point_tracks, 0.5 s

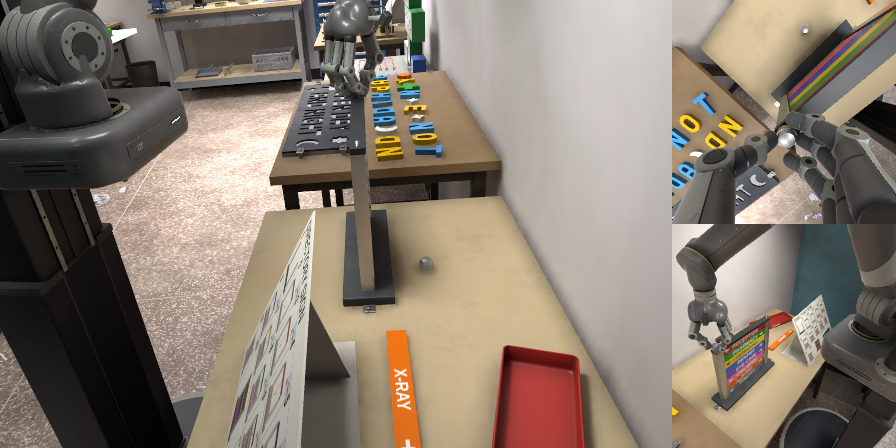R 46 -300 1123, 9 87 48, -75 38 -54, 23, tips 0 -20 174, 30 11 174, 0 26 178, -30 10 174. Base. Camera 623, -9 -87 -48
0: (351.8, 25.0, 1.065)
1: (363.4, 81.4, 1.135)
2: (348.9, 86.1, 1.111)
3: (0.000, -0.020, 0.174)
4: (0.030, 0.011, 0.174)
5: (0.000, 0.026, 0.178)
6: (-0.030, 0.010, 0.174)
base: (0.000, 0.000, 0.000)

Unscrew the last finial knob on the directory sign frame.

0: (350.8, 25.3, 1.063)
1: (353.3, 82.6, 1.134)
2: (357.0, 85.7, 1.108)
3: (0.000, -0.021, 0.175)
4: (0.030, 0.020, 0.177)
5: (0.000, 0.021, 0.177)
6: (-0.030, 0.019, 0.178)
